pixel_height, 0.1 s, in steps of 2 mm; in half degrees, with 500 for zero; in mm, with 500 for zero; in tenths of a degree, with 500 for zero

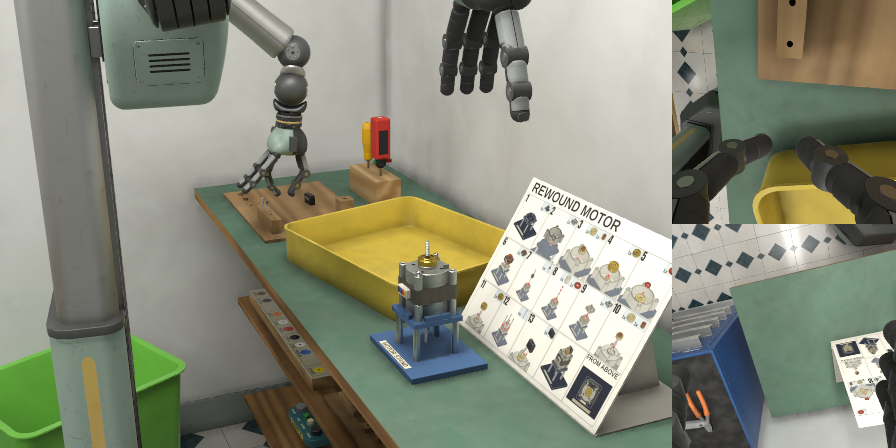R 156 178 932, 0 100 0, -21 0 98, 126, tips 0 -75 145, 23 74 147, 0 74 147, -23 74 147. L -135 595 1990, -11 99 -4, 94 11 32, 15, tips 0 18 145, 23 -98 133, 0 -16 147, -23 -97 134. Base. Camera 1528, -1 32 95, 100 3 0

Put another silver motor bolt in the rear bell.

R491091674500500500500 L275187460501500500499t500500500i500496496m500501500r500496496 B500500500
